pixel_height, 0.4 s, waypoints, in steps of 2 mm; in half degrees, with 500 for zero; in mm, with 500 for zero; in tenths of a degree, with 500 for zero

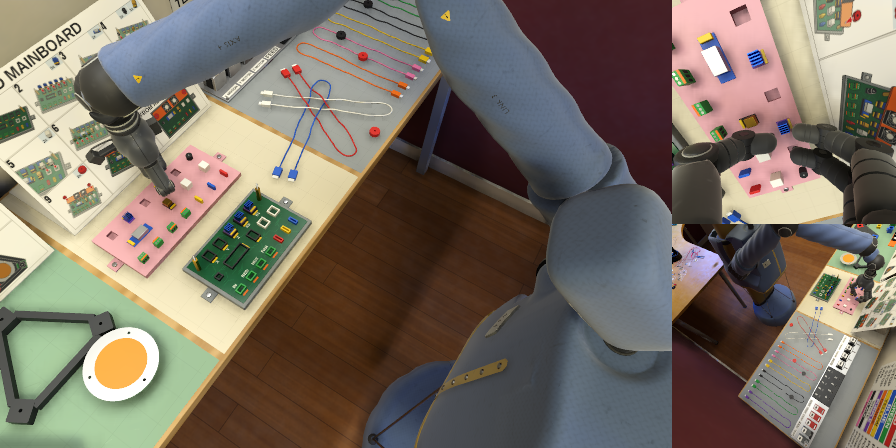R -335 836 612, 7 99 8, -56 -3 83, 16, tips 0 -20 159, 15 18 160, -15 18 160. Base. Camera 1618, 2 85 52, 100 -3 0

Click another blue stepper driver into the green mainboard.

R162182381500501498500t500500501i500500500m500499499 B500500500
